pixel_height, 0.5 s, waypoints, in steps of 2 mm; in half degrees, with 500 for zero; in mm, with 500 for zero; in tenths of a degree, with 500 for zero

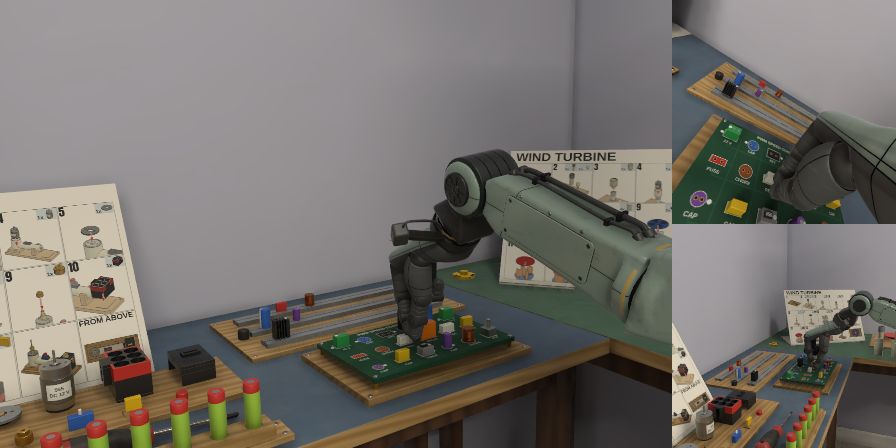R 98 297 820, -5 99 9, -31 -10 95, 0, tips 20 47 150, 22 62 150, 8 52 89, -13 48 80. Base. Camera 1104, -1 18 98, 100 4 0

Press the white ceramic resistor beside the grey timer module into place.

R412339393499500500500t500503499i500499499m500500499r500501499 B500500500
